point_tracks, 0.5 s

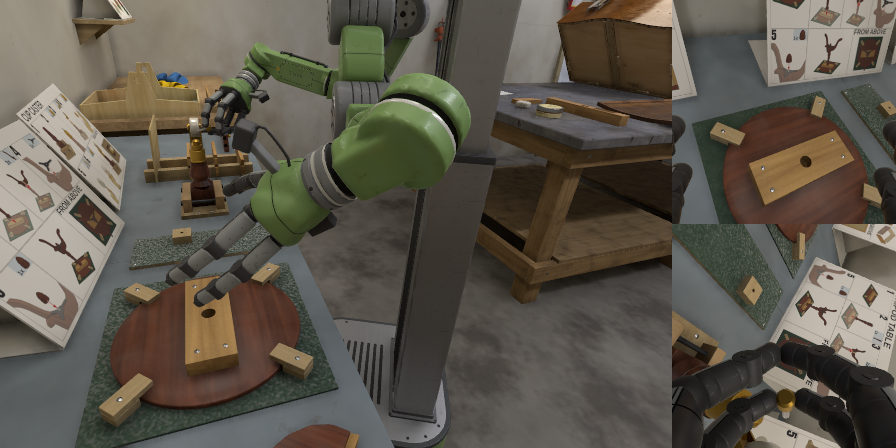R -301 -239 966, -39 83 -40, -20 -50 -84, 0, tips 18 -8 146, 18 5 146, -18 14 147, -18 -12 146. L -135 15 450, -80 37 48, 16 -64 75, 126, tips 18 74 147, 18 -74 147, -18 -74 147, -18 74 147. Base. Camera 484, 4 -88 -48
0: (237.8, 93.5, 1.014)
1: (216.2, 129.9, 0.974)
2: (212.5, 124.3, 0.957)
3: (0.018, -0.008, 0.146)
4: (0.018, 0.005, 0.146)
5: (-0.018, 0.014, 0.147)
6: (-0.018, -0.012, 0.146)
10: (296.3, 194.5, 0.392)
11: (240.2, 198.5, 0.505)
12: (191.5, 283.9, 0.395)
13: (0.018, 0.074, 0.147)
14: (0.018, -0.074, 0.147)
15: (-0.018, -0.074, 0.147)
16: (-0.018, 0.074, 0.147)
base: (0.000, 0.000, 0.000)

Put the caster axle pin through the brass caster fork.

0: (245.6, 93.4, 1.088)
1: (228.4, 127.7, 1.045)
2: (228.2, 123.2, 1.028)
3: (0.018, -0.005, 0.145)
4: (0.018, 0.002, 0.145)
5: (-0.018, 0.009, 0.145)
6: (-0.018, -0.008, 0.145)
10: (296.6, 193.9, 0.393)
11: (240.5, 198.1, 0.505)
12: (191.9, 283.2, 0.395)
